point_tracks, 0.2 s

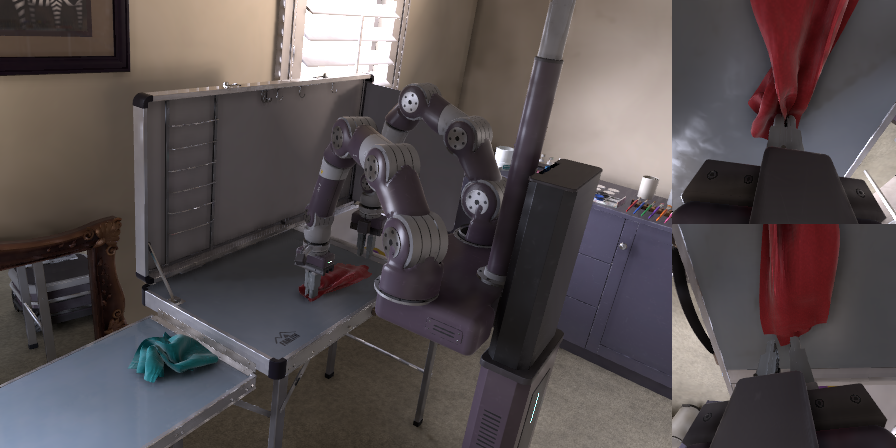R 86 85 1764, -10 92 39, -90 -25 37, 18. L -66 184 1603, -10 93 37, 82 29 -50, 2. Base. Camera 1580, 11 -92 -37
0: (368.7, 214.2, 1.718)
1: (369.7, 253.2, 1.757)
2: (358.1, 249.8, 1.771)
10: (314.6, 250.7, 1.559)
11: (313.9, 292.5, 1.598)
12: (307.3, 289.7, 1.609)
base: (0.000, 0.000, 0.000)

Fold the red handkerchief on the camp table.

0: (368.7, 218.0, 1.732)
1: (367.5, 255.5, 1.777)
2: (361.4, 253.7, 1.784)
10: (314.5, 251.7, 1.560)
11: (313.5, 293.3, 1.599)
12: (307.5, 290.7, 1.609)
